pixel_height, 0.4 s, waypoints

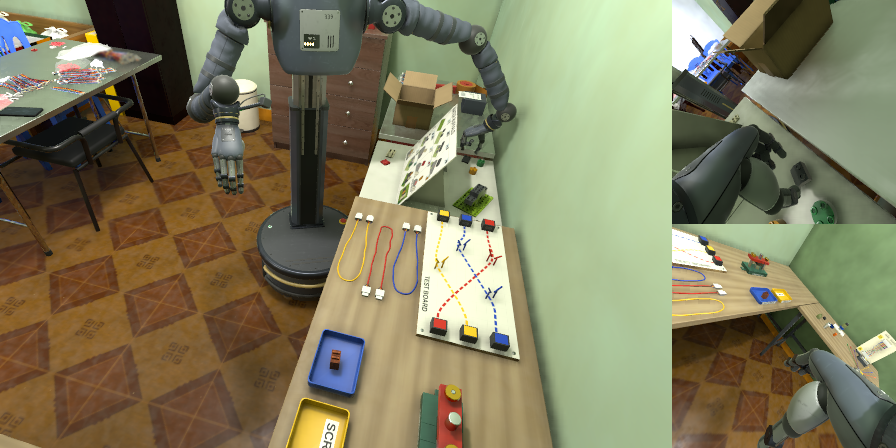R -225 584 822, 0 100 0, 18 0 -98, 96, tips 15 -12 123, 21 106 124, 4 106 125, -13 107 122, -28 104 102. L 637 785 1403, 7 100 -5, 82 -9 -56, 28, tips 15 -17 124, 15 -76 125, 6 -43 74, -10 -40 66, -21 -39 59. Base. Camera 845, 4 67 74, 100 -7 0

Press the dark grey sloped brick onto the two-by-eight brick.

R238176261 L466157019500500500499t500500500i500500500m500500501r500500500l500500500 B500500500
